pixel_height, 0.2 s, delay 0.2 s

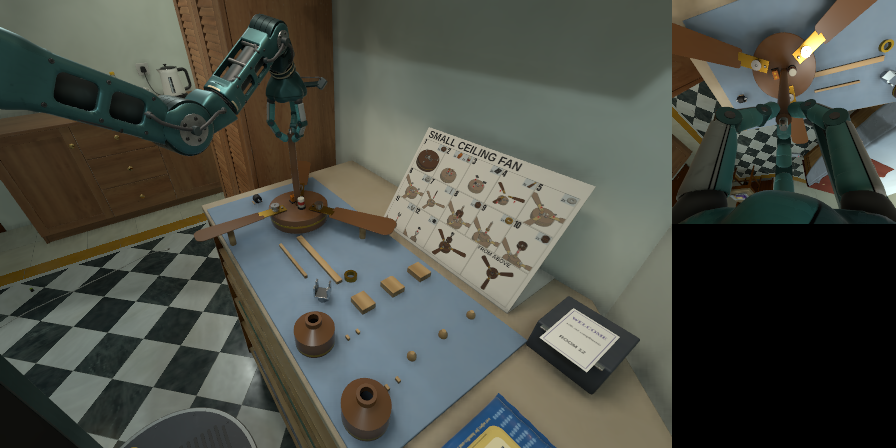R -124 291 810, -1 100 0, -19 0 -98, 12, tips 0 -15 151, 12 7 151, -13 7 152. Base. Camera 566, -1 58 81, 100 2 0

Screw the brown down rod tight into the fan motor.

R290134276500518499488t500520488i476486482m526484480 B500500500
